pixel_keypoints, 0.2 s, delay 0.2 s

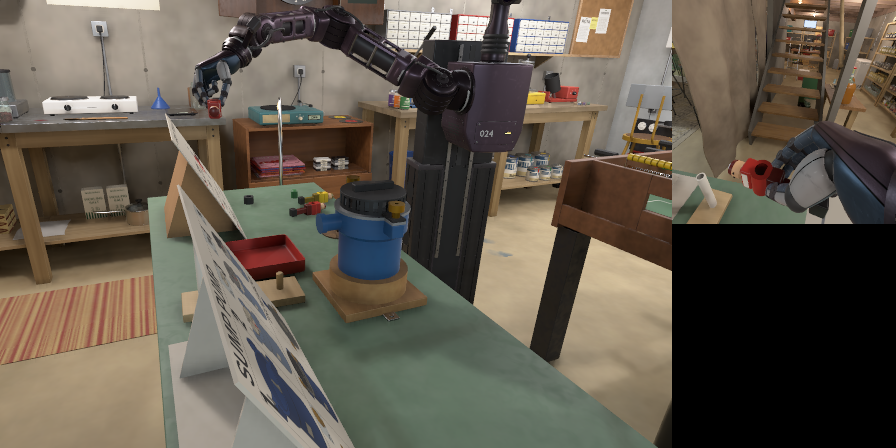R -247 -247 868, 11 97 -21, -97 6 -22, 12, tips 12 24 104, 20 49 106, 5 49 106, -8 36 47, -18 35 43. Base. Camera 1245, 3 -93 -37

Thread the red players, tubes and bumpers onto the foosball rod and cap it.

R374237501382315499371315502t503523491i498489496m499488494r500499501l500500500 B377502446
